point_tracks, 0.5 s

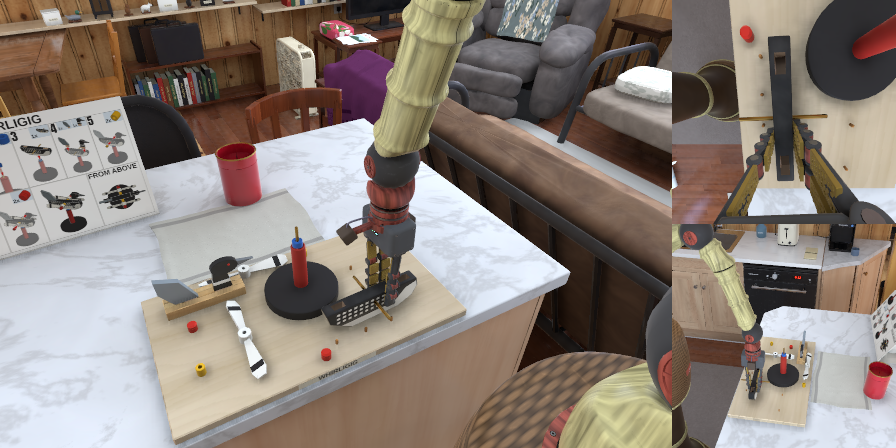R 91 125 875, 2 80 61, -49 -52 70, 26. Base. Camera 692, -2 -80 -60
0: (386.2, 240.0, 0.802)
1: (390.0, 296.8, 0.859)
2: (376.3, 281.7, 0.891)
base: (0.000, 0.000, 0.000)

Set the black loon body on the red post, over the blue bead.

0: (386.2, 240.1, 0.802)
1: (386.1, 292.6, 0.868)
2: (380.0, 285.9, 0.882)
